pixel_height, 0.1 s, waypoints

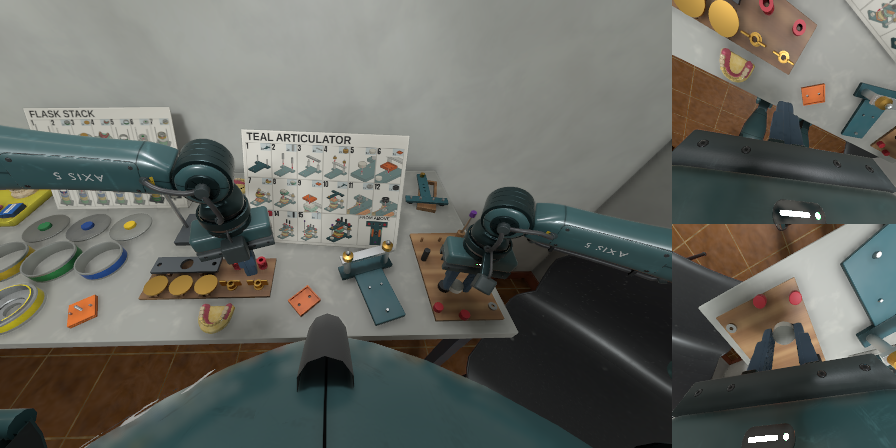R 256 463 262, 0 100 -1, -98 0 19, 28. L -156 380 249, 0 100 0, 95 0 31, 0. Base. Head -2 47. Camera 532, 0 73 69, 100 0 0

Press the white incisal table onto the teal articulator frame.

R415292070500474500473 L250267152500500500501 B501500500
